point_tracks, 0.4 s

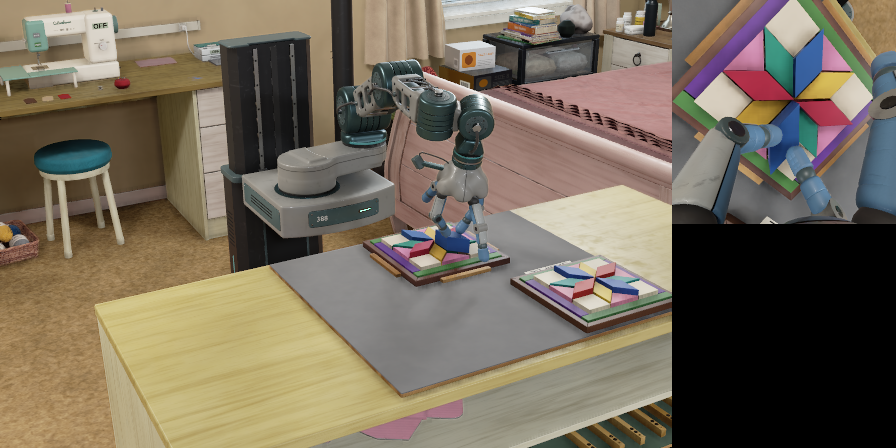R 245 8 1892, -8 82 57, 89 -19 40, 14, tips 0 -16 157, 111 0 148, 0 17 158, -111 0 147. Base. Camera 825, -3 -92 -38
0: (462.2, 178.3, 1.823)
1: (445.9, 228.4, 1.885)
2: (459.5, 225.3, 1.898)
3: (0.000, -0.016, 0.157)
4: (0.111, 0.000, 0.148)
5: (0.000, 0.017, 0.158)
6: (-0.111, 0.000, 0.147)
base: (0.000, 0.000, 0.000)

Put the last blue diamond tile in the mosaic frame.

0: (462.0, 188.6, 1.831)
1: (448.5, 237.6, 1.895)
2: (456.7, 235.6, 1.903)
3: (0.000, -0.012, 0.156)
5: (0.000, 0.010, 0.155)
